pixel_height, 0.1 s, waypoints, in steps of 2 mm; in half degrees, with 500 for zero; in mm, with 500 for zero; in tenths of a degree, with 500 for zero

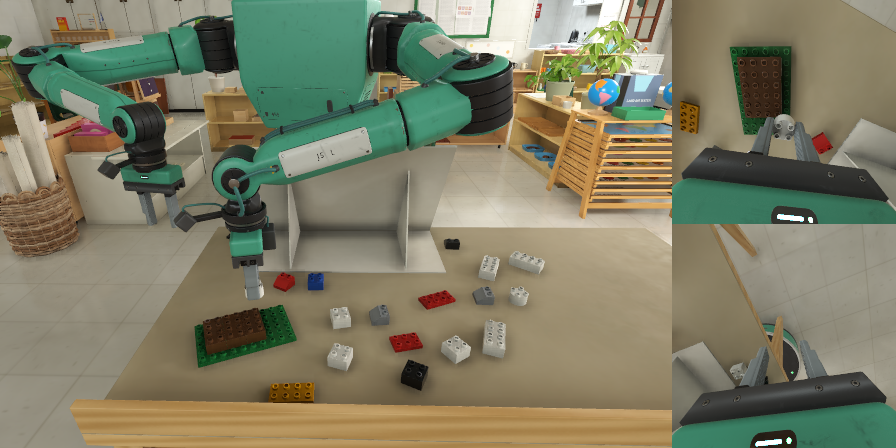R -377 364 752, 0 100 1, -98 0 22, 46. L -150 400 558, -1 100 0, -18 0 98, 30. Base. Camera 1211, -1 45 89, 100 1 0

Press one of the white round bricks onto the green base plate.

R162219424500500500500 L273292394501482499487 B500500500
